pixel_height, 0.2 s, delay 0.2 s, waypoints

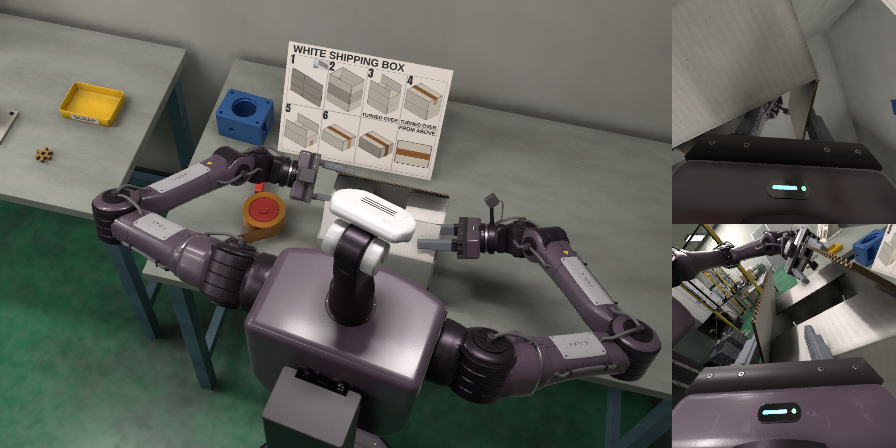R 230 1414 890, -97 19 13, 21 49 85, 58. L 61 1412 1021, 97 19 -13, 21 -51 84, 58. Base. Camera 1639, 2 84 55, 100 -3 0

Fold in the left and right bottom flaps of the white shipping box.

R425235213499501499482 L343193213499500502481 B500500501
